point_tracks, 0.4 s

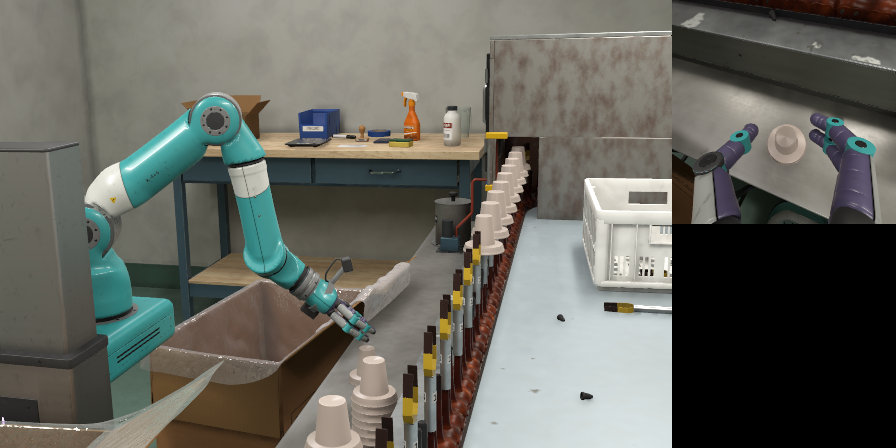R 52 193 1558, 78 59 21, 10 21 -97, 52, tips 0 -34 122, 10 33 123, -10 33 123. Camera 635, -3 -98 -22
0: (312.3, 288.9, 1.533)
1: (360.0, 319.4, 1.593)
2: (365.1, 332.2, 1.523)
3: (0.000, -0.034, 0.122)
4: (0.010, 0.033, 0.123)
5: (-0.010, 0.033, 0.123)

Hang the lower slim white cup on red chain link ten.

0: (313.0, 308.4, 1.541)
1: (361.0, 339.3, 1.594)
2: (365.0, 350.2, 1.538)
3: (0.000, -0.026, 0.122)
4: (0.010, 0.025, 0.123)
5: (-0.010, 0.025, 0.123)
